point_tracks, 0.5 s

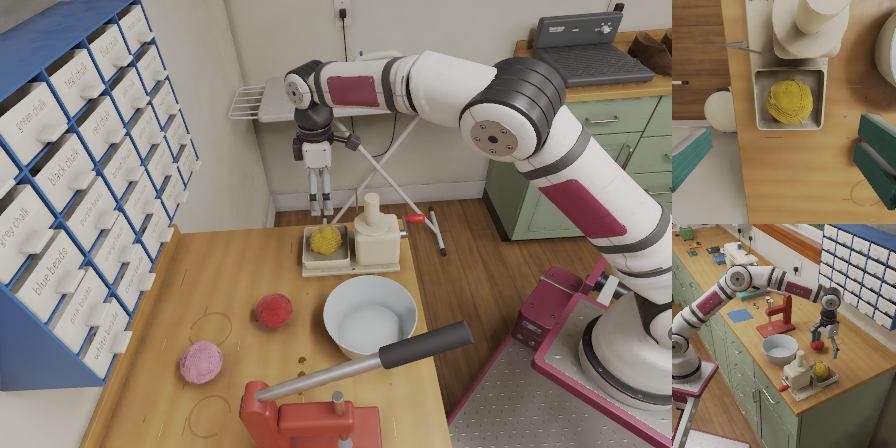R -28 -65 865, 8 72 69, 0 69 -73, 120. Camera 724, -7 -73 -68
0: (316.3, 145.8, 0.783)
1: (323.0, 173.9, 0.916)
2: (321.4, 214.7, 0.814)

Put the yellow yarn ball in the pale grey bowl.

0: (317.3, 173.0, 0.820)
1: (323.2, 199.3, 0.945)
2: (322.9, 234.2, 0.860)
